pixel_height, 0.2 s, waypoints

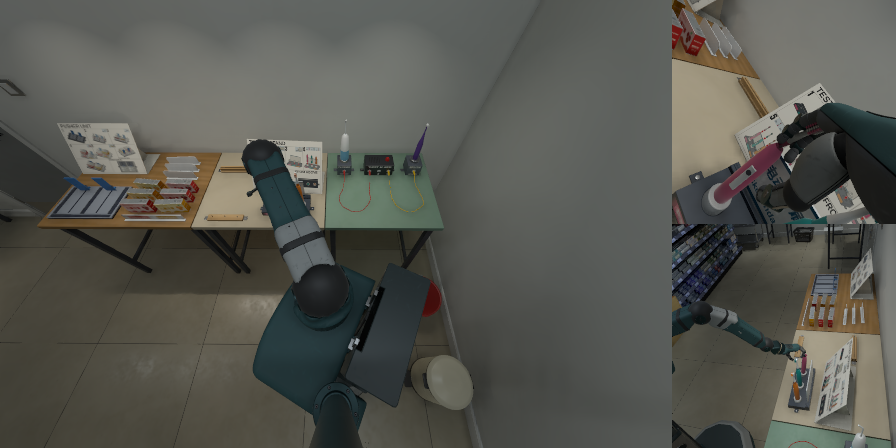R -364 843 766, -8 98 19, -45 -21 87, 48, tips 15 15 124, 25 87 126, 5 69 122. Base. Head -64 57. Camera 1055, 0 84 54, 100 0 0

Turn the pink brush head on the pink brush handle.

R262186205502500502512t500500500i482519494m512505502 B500500500
